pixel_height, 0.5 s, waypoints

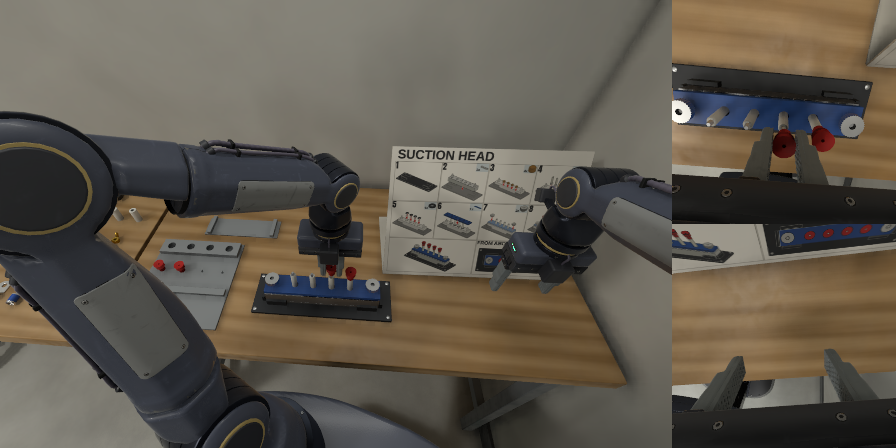R 338 491 294, 0 100 0, 100 0 -6, 79. L -9 515 345, 0 100 0, 100 0 -7, 21. Base. Camera 632, 0 74 67, 100 0 0

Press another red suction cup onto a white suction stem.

R519284141 L330270107500501500479 B500500500
